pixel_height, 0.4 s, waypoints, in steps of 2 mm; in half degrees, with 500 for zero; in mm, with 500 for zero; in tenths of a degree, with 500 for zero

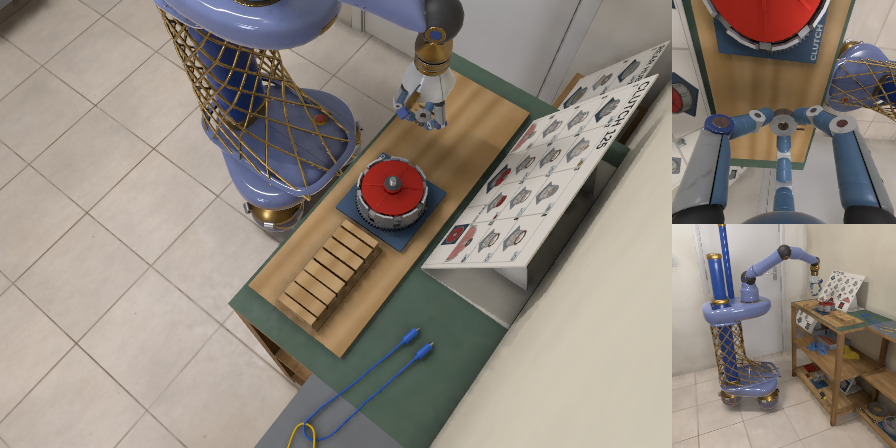R 123 898 635, -1 100 0, -46 0 89, 26, tips 0 -22 145, 18 10 145, -18 10 145. Base. Camera 1838, -4 91 41, 100 5 0

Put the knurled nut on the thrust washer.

R403152474500495501486t500511495i486492493m514492493 B500500500
